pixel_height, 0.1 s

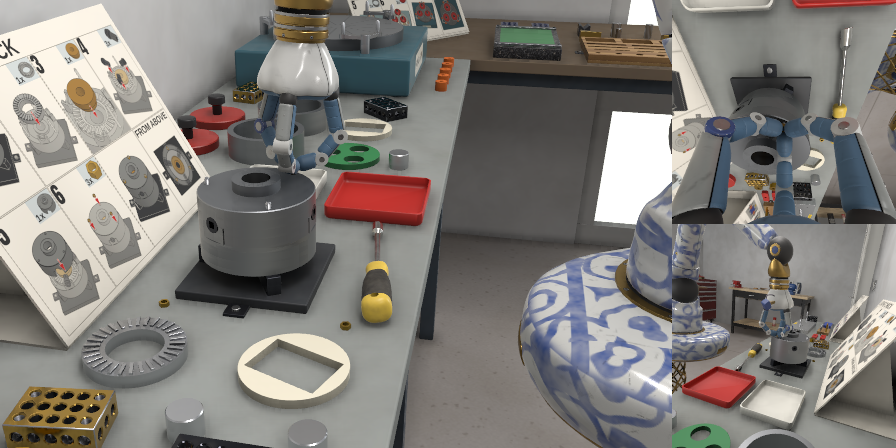R -48 311 812, -7 100 -7, 73 0 -68, 4, tips 0 -11 133, 8 5 132, -8 6 133. Base. Camera 426, 0 42 91, 100 0 0

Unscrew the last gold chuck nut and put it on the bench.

R293169115499528498499t500499500i500501500m499500500 B500500500
